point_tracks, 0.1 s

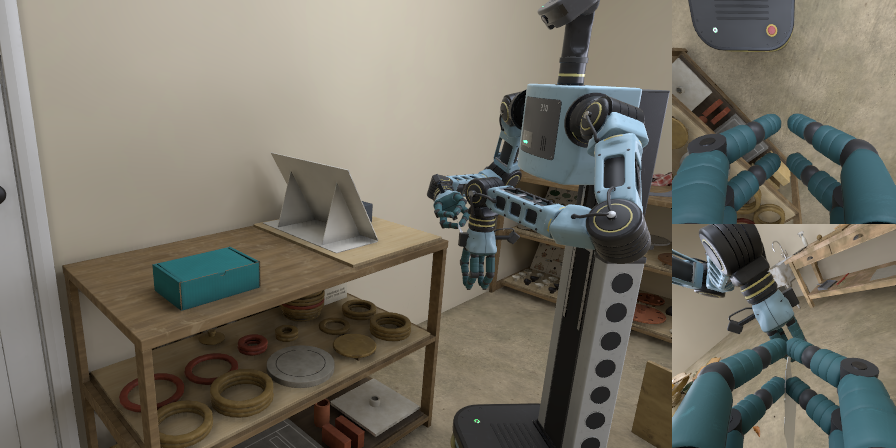R 321 -15 1363, 2 43 -90, -89 42 18, 0, tips 19 -4 130, 19 9 130, -19 8 131, -19 -5 131. L 333 139 1225, -2 96 28, 6 29 -96, 4, tips 19 10 131, 19 -10 131, -19 -10 131, -19 10 131. Base. Camera 565, 2 -96 -28
0: (445.8, 200.0, 1.471)
1: (459.1, 215.8, 1.361)
2: (452.1, 219.0, 1.364)
3: (0.019, -0.004, 0.130)
4: (0.019, 0.009, 0.130)
5: (-0.019, 0.008, 0.131)
6: (-0.019, -0.005, 0.131)
10: (479.6, 233.3, 1.191)
11: (476.0, 283.1, 1.213)
12: (472.8, 279.1, 1.236)
13: (0.019, 0.010, 0.131)
14: (0.019, -0.010, 0.131)
15: (-0.019, -0.010, 0.131)
16: (-0.019, 0.010, 0.131)
base: (0.000, 0.000, 0.000)

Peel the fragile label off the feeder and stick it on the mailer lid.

0: (445.9, 199.9, 1.472)
1: (459.2, 215.7, 1.361)
2: (452.1, 218.9, 1.365)
3: (0.019, -0.002, 0.129)
4: (0.019, 0.005, 0.129)
5: (-0.019, 0.003, 0.129)
6: (-0.019, 0.000, 0.129)
10: (479.7, 233.1, 1.191)
11: (476.0, 282.9, 1.214)
12: (472.8, 278.9, 1.237)
base: (0.002, 0.002, -0.003)
